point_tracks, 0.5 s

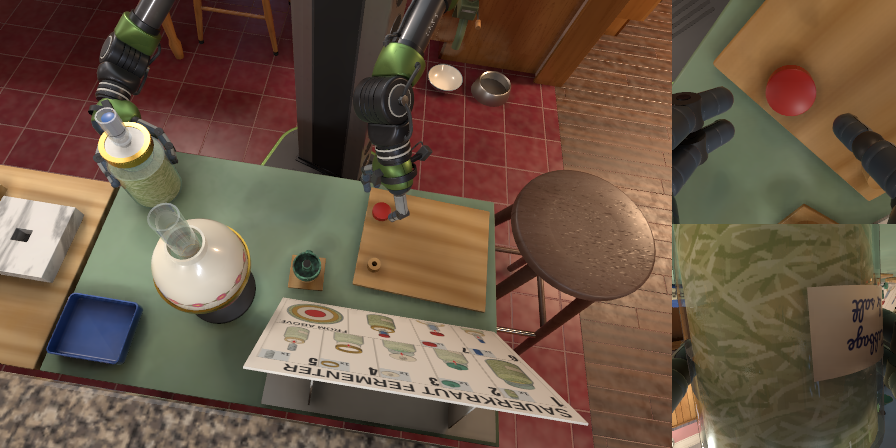R -388 -113 790, 47 88 0, 85 -46 25, 100, tips 0 -58 145, 12 59 147, -12 59 147. L 96 -49 807, -6 41 91, 48 81 -33, 63, tips 0 41 145, 12 -40 146, -12 -40 147. Base. Camera 1534, 6 -41 -91
0: (113.7, 114.1, 0.789)
1: (112.3, 179.6, 0.775)
2: (170.6, 154.5, 0.805)
3: (0.000, -0.058, 0.145)
4: (0.012, 0.059, 0.147)
5: (-0.012, 0.059, 0.147)
10: (392.9, 167.9, 0.698)
11: (392.3, 215.3, 0.794)
12: (371.2, 183.3, 0.821)
13: (0.000, 0.041, 0.145)
14: (0.012, -0.040, 0.146)
15: (-0.012, -0.040, 0.147)
base: (0.000, 0.000, 0.000)

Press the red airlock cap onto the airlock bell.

0: (114.1, 114.2, 0.790)
1: (116.4, 178.0, 0.777)
2: (167.5, 156.0, 0.803)
3: (0.000, -0.023, 0.144)
4: (0.012, 0.031, 0.147)
5: (-0.012, 0.032, 0.147)
10: (395.4, 170.6, 0.705)
11: (395.3, 217.3, 0.800)
12: (373.4, 185.8, 0.828)
